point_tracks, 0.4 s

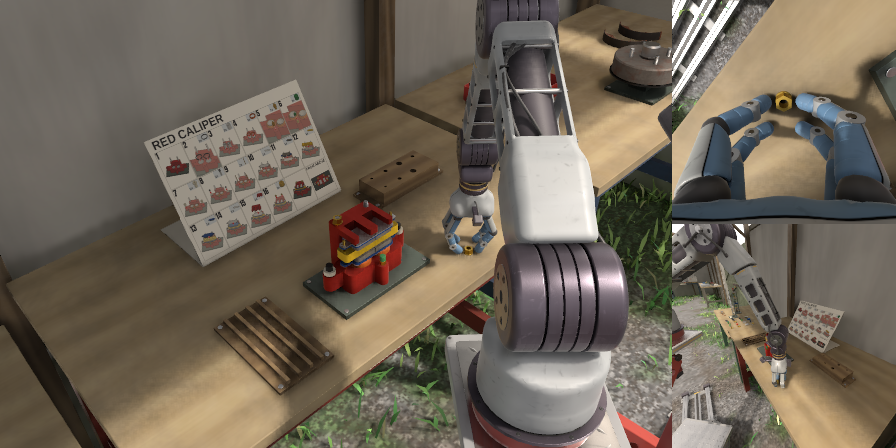R 297 42 1426, 5 79 61, -100 4 3, 26, tips 18 -21 147, 18 21 147, -18 21 146, -18 -21 147. Base. Camera 1752, -5 -79 -61
0: (471.0, 198.3, 1.352)
1: (476.8, 241.1, 1.425)
2: (456.2, 241.8, 1.427)
3: (0.018, -0.021, 0.147)
4: (0.018, 0.021, 0.147)
5: (-0.018, 0.021, 0.146)
6: (-0.018, -0.021, 0.147)
base: (0.000, 0.000, 0.000)

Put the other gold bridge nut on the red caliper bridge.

0: (471.0, 198.0, 1.352)
1: (474.4, 240.8, 1.426)
2: (458.7, 241.4, 1.427)
3: (0.018, -0.015, 0.147)
4: (0.018, 0.015, 0.147)
5: (-0.018, 0.014, 0.146)
6: (-0.018, -0.015, 0.147)
